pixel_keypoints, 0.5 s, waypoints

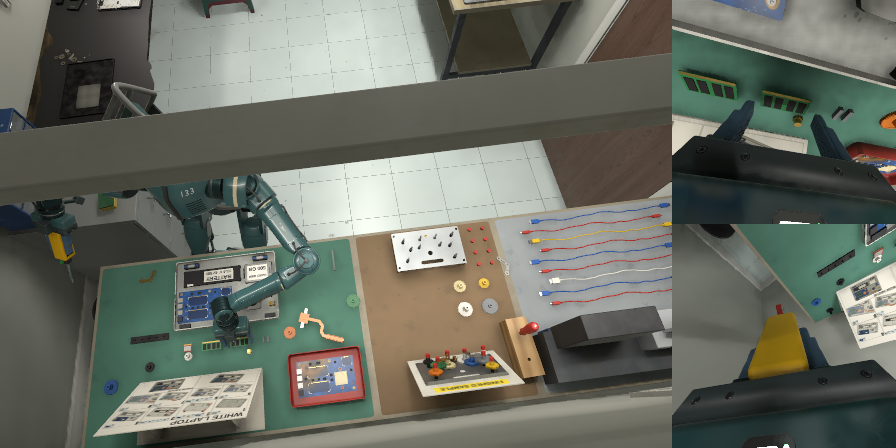R -837 73 1284, -13 84 53, 96 24 -14, 42. L -339 407 1464, 8 69 72, 99 -13 2, 80. Base. Camera 1529, -3 -40 -92

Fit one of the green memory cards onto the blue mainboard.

R218484499219530499234537500 L394647509
